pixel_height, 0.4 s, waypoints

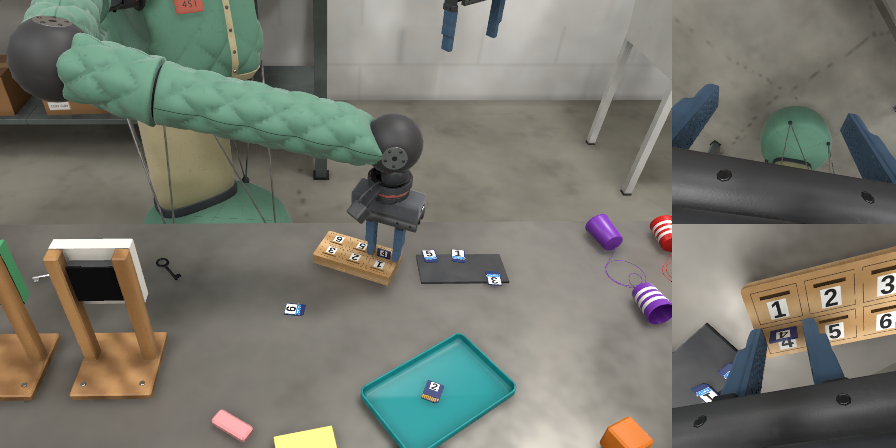R 90 644 721, 0 100 -1, -91 0 41, 34. L 258 401 1051, 0 100 0, -81 0 -59, 110. Camera 681, 1 63 77, 100 -1 0

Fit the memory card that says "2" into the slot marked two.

R384240058 L470036280500500500500
